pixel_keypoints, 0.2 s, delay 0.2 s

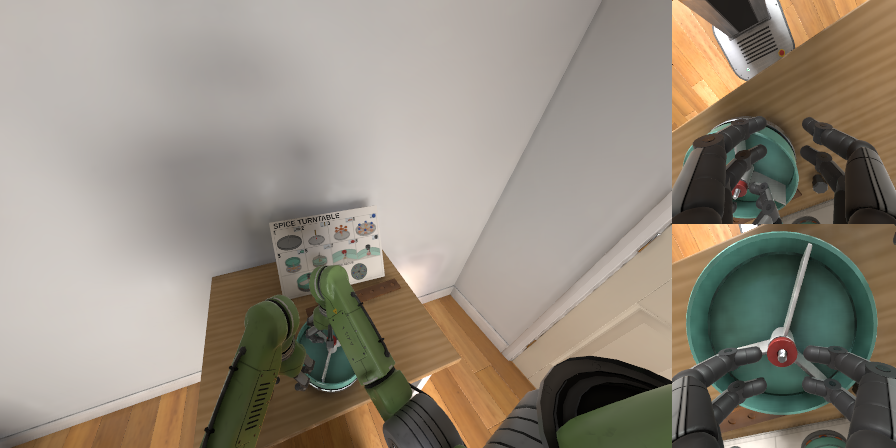R -15 335 674, 0 79 61, -100 2 -3, 40, tips 19 -29 131, 18 27 131, -18 27 131, -18 -27 131. L -114 373 556, 0 79 62, -97 -15 19, 39, tips 18 27 147, 18 -28 147, -18 -28 146, -18 28 146. Base. Camera 754, 0 -79 -61

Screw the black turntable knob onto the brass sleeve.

R494622470507656474483657473t500500499i500501500m500502500r500498500 L446691500441716501465728499i500500500m500500500r500500500
